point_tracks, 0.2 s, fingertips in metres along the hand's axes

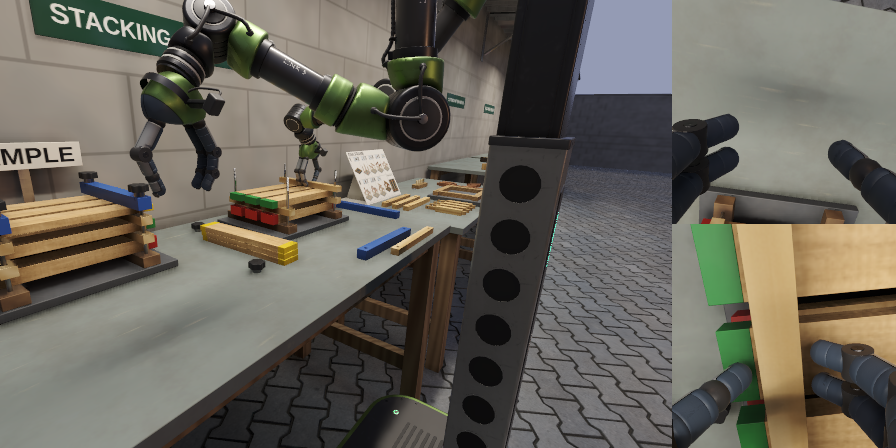R -103 -158 1315, -5 97 24, -59 16 -79, 37, tips 0 -29 145, 12 25 147, -12 25 147. L -233 -62 531, -4 96 28, -50 22 -84, 57, tips 0 37 145, 12 -37 147, -12 -36 147. Base. Camera 354, 4 -96 -28
0: (308.6, 148.0, 1.285)
1: (312.5, 180.3, 1.337)
2: (302.4, 181.4, 1.292)
3 thumb: (0.000, -0.029, 0.145)
4 index: (0.012, 0.025, 0.147)
5 middle: (-0.012, 0.025, 0.147)
10: (173.2, 97.4, 0.497)
11: (156.9, 185.1, 0.499)
12: (201.1, 178.7, 0.563)
13 thumb: (0.000, 0.037, 0.145)
14 index: (0.012, -0.037, 0.147)
15 middle: (-0.012, -0.036, 0.147)
base: (0.000, 0.000, 0.000)

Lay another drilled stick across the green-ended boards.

0: (308.8, 145.6, 1.284)
1: (312.8, 178.0, 1.336)
2: (302.3, 179.0, 1.289)
3 thumb: (0.000, -0.032, 0.146)
5 middle: (-0.012, 0.025, 0.146)
10: (179.0, 99.9, 0.506)
11: (158.8, 186.6, 0.503)
12: (209.2, 179.2, 0.576)
13 thumb: (0.000, 0.046, 0.146)
14 index: (0.012, -0.045, 0.147)
15 middle: (-0.012, -0.045, 0.147)
